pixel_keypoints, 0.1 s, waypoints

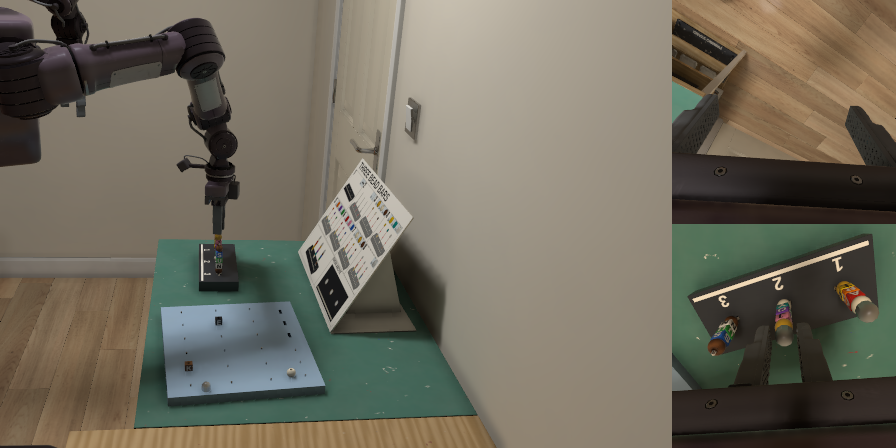R -279 7 1713, -8 93 36, 5 -35 93, 22. L -679 -301 1859, -9 93 36, -61 -33 72, 110. Base. Camera 764, 8 -93 -36

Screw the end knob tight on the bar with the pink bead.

R384431500381508500384498500 L236255500229317500247333500 B500501500
